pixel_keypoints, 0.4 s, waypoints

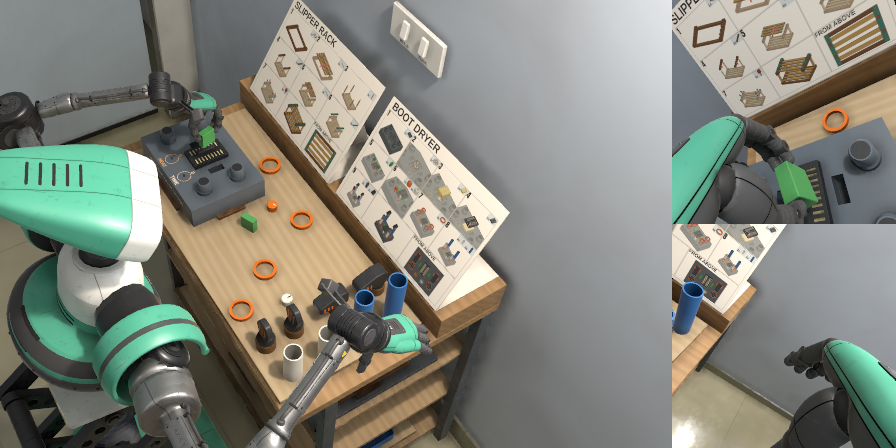R 96 235 1457, -5 63 77, 84 -39 38, 96, tips 15 -12 123, 21 106 124, 4 106 125, -13 107 122, -28 104 102. L -323 -230 1987, -5 63 77, -66 56 -50, 35, tips 15 -21 124, 23 -71 125, 7 -71 125, -10 -43 56, -22 -42 51. Base. Camera 2378, 5 -63 -77

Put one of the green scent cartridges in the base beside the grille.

R558637500525711500576669500 L355291536353348538366340532t501487497i499507498m500508498r500500500l501500501 B500500500
